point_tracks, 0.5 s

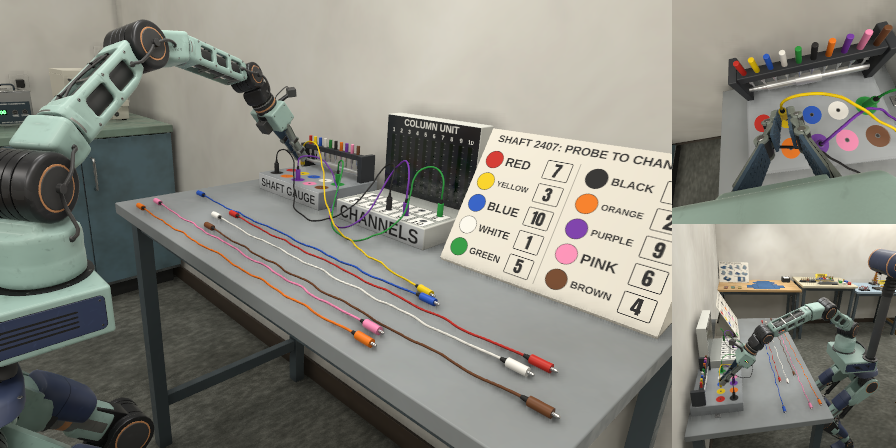R -108 -205 1473, 43 60 68, 71 24 -66, 13. Base. Camera 402, 3 -94 -33
0: (277.2, 122.7, 1.392)
1: (294.3, 151.9, 1.484)
2: (301.7, 153.5, 1.462)
base: (0.000, 0.000, 0.000)

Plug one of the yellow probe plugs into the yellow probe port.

0: (277.1, 126.5, 1.394)
1: (295.6, 155.6, 1.483)
2: (300.2, 156.6, 1.469)
